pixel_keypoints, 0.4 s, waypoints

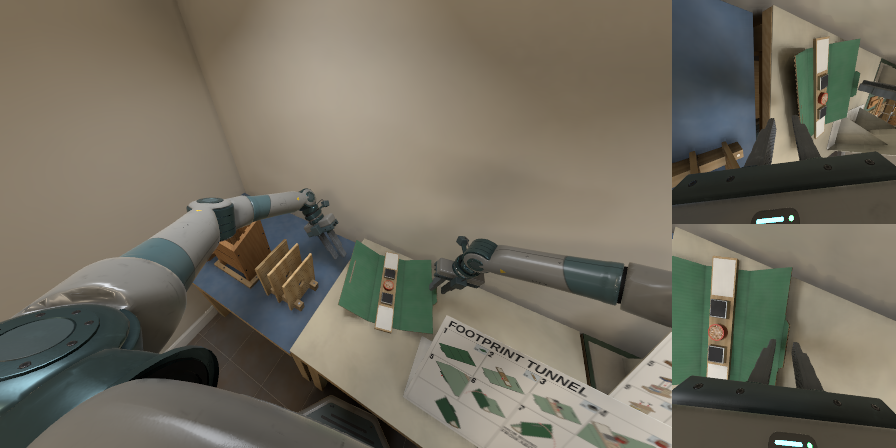R 363 228 797, -6 56 82, 96 27 -11, 30. L 13 122 899, 51 82 27, 76 -28 -59, 30. Base. Camera 812, 0 -70 -72

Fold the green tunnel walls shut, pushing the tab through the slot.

R636582521601588513612596528 L487508499507542499497546499 B500500500
